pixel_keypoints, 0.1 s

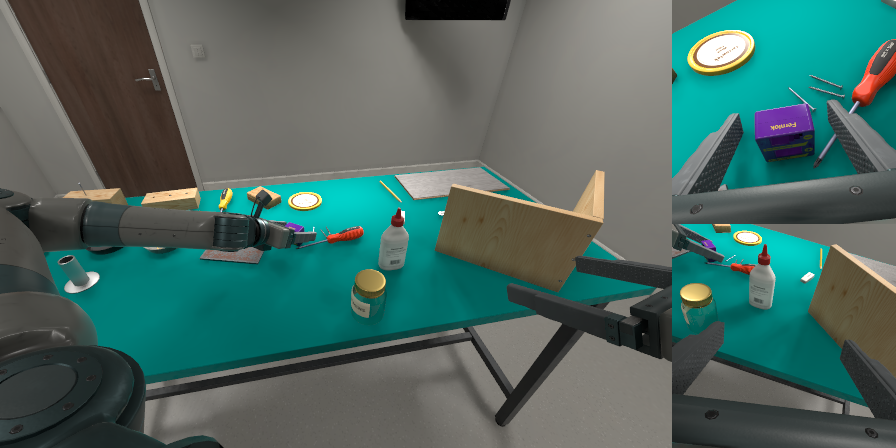R 311 79 415, -31 -6 95, 92 -25 29, 128. L -111 20 830, 41 1 91, 87 28 -40, 93. Camera 526, 0 -81 -58

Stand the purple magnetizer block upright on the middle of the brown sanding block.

R833623499677605499750558499 L435509503477518503445500502
